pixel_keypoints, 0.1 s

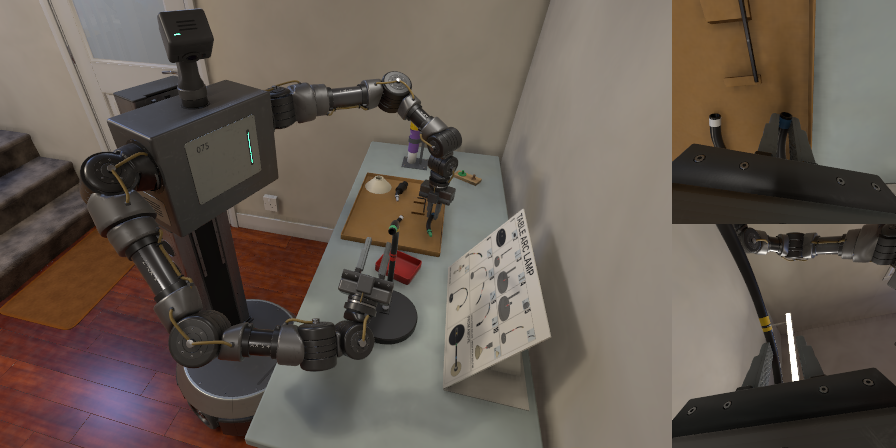R 93 48 843, 29 -92 26, -95 -24 21, 34. L 347 -33 1361, 0 79 61, 83 34 -44, 15. Base. Camera 863, 0 -79 -62

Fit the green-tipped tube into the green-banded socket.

R514597458533523500509520497 L599425461594472462588470457 B500500500
